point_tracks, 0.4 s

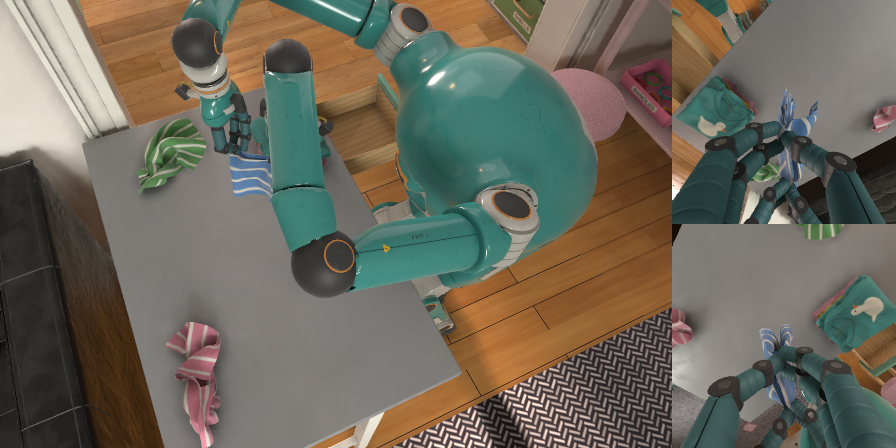R -186 -149 990, 10 52 85, 33 -82 47, 0, tips 0 -8 145, 12 3 145, -12 2 147. L -100 -128 981, -13 45 88, -31 83 -47, 0, tips 0 5 145, 12 -11 145, -12 -6 148. Base. Camera 1740, 2 -50 -87
0: (217.6, 97.5, 0.889)
1: (233.6, 147.7, 0.986)
2: (238.1, 139.7, 0.995)
3: (0.000, -0.008, 0.145)
4: (0.012, 0.003, 0.145)
5: (-0.012, 0.002, 0.147)
10: (283.6, 113.0, 0.875)
11: (279.1, 158.3, 0.977)
12: (283.0, 150.1, 0.986)
13: (0.000, 0.005, 0.145)
14: (0.012, -0.011, 0.145)
15: (-0.012, -0.006, 0.148)
base: (0.000, 0.000, 0.000)

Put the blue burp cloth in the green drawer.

0: (217.7, 96.9, 0.889)
1: (233.7, 147.3, 0.986)
2: (238.1, 139.3, 0.995)
3: (0.000, 0.015, 0.131)
4: (0.012, -0.013, 0.137)
5: (-0.012, -0.019, 0.135)
10: (284.1, 112.6, 0.875)
11: (279.5, 158.0, 0.977)
12: (283.5, 149.7, 0.986)
13: (0.000, -0.019, 0.130)
14: (0.012, 0.005, 0.139)
15: (-0.012, 0.016, 0.136)
base: (-0.020, 0.004, -0.170)
